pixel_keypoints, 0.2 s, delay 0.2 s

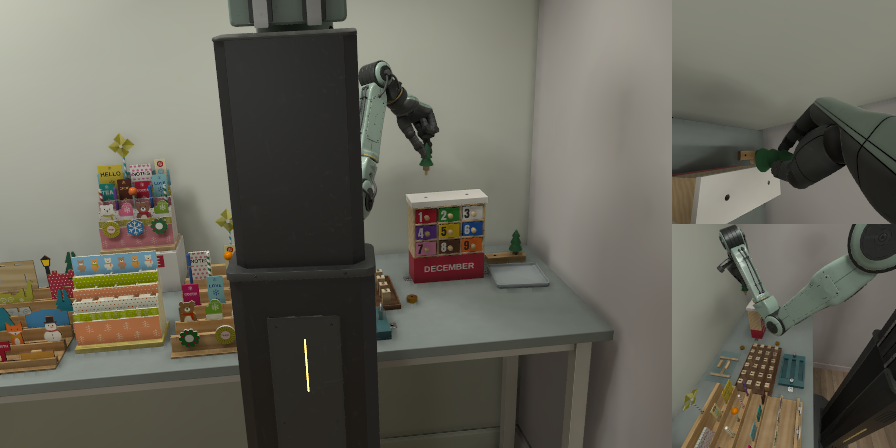R 249 -206 1828, 41 91 8, 55 -32 78, 4, tips 19 41 148, 22 74 150, 8 53 76, -13 51 68. Base. Camera 781, -5 -94 -33

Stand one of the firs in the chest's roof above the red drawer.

R569352476586413478588411475t501511497i502489496m500500500r500500501 B500500500
